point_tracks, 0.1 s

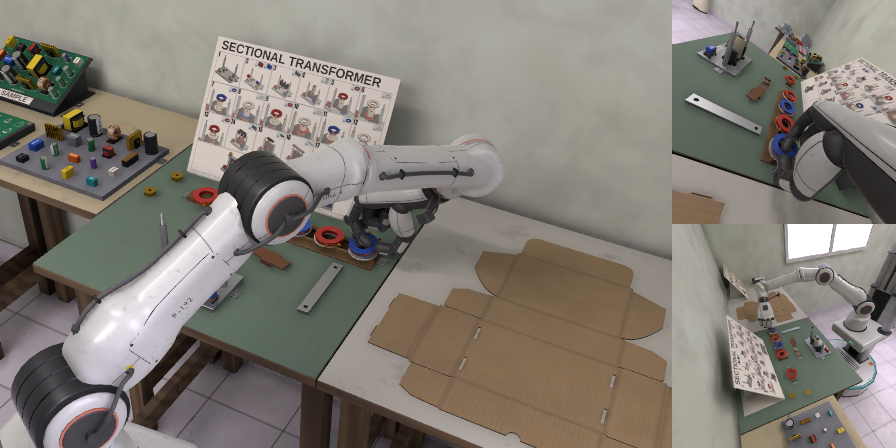R 71 48 1433, -14 76 63, -80 -46 38, 0, tips 24 52 154, 26 79 157, 9 64 89, -14 61 79, -31 60 72. Base. Camera 899, 5 -81 -58
0: (383.7, 199.0, 1.357)
1: (376.5, 250.9, 1.429)
2: (367.9, 245.9, 1.437)
3: (0.024, 0.052, 0.154)
4: (0.026, 0.079, 0.157)
5: (0.009, 0.064, 0.089)
6: (-0.014, 0.061, 0.079)
7: (-0.031, 0.060, 0.072)
base: (0.000, 0.000, 0.000)

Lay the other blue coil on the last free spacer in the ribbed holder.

0: (384.0, 201.5, 1.362)
1: (376.7, 253.2, 1.433)
2: (368.0, 248.2, 1.441)
3: (0.028, 0.069, 0.146)
4: (0.029, 0.063, 0.148)
5: (0.009, 0.063, 0.089)
7: (-0.030, 0.060, 0.072)
